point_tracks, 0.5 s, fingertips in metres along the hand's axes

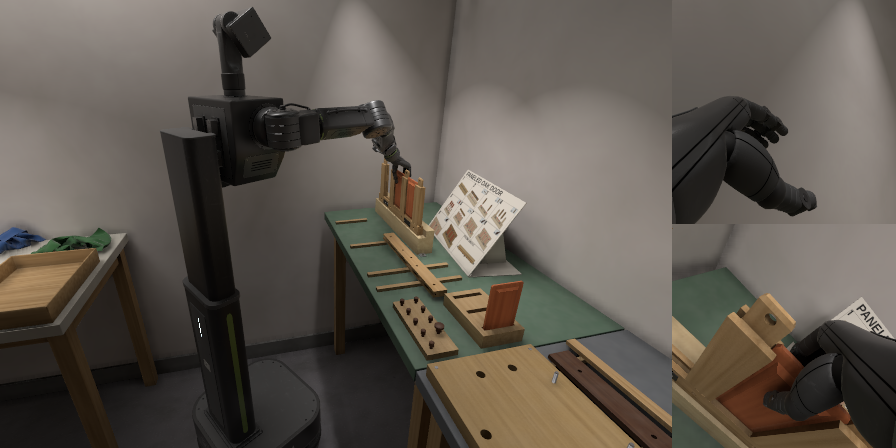R 272 -184 1489, 1 91 40, 94 -15 32, 12, tips 13 24 105, 17 49 106, 3 48 105, -10 45 102, -24 44 91. L -126 -406 1521, 89 -7 46, 26 90 -35, 62, tips 13 -2 104, 18 -77 105, 3 -77 106, -11 -78 102, -23 -78 91. Base. Camera 640, 0 -92 -39
0: (401.1, 151.3, 1.441)
1: (395.9, 180.0, 1.484)
2: (402.5, 179.1, 1.494)
3 thumb: (0.013, 0.024, 0.105)
4 index: (0.017, 0.049, 0.106)
5 middle: (0.003, 0.048, 0.105)
6 ring: (-0.010, 0.045, 0.102)
7 little: (-0.024, 0.044, 0.091)
10: (279.2, 127.7, 1.466)
11: (308.0, 136.9, 1.507)
12: (303.7, 121.6, 1.536)
13 thumb: (0.013, -0.002, 0.104)
14 index: (0.018, -0.077, 0.105)
15 middle: (0.003, -0.077, 0.106)
16 ring: (-0.011, -0.078, 0.102)
17 little: (-0.023, -0.078, 0.091)
base: (0.000, 0.000, 0.000)

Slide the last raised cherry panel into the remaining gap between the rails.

0: (401.0, 151.3, 1.441)
1: (393.7, 180.3, 1.481)
2: (404.6, 178.9, 1.497)
3 thumb: (0.013, 0.016, 0.105)
4 index: (0.017, 0.062, 0.106)
5 middle: (0.003, 0.061, 0.105)
6 ring: (-0.010, 0.058, 0.102)
7 little: (-0.024, 0.060, 0.092)
10: (279.2, 127.7, 1.466)
11: (308.0, 136.9, 1.507)
12: (303.7, 121.5, 1.535)
15 middle: (0.003, -0.077, 0.105)
17 little: (-0.023, -0.079, 0.091)
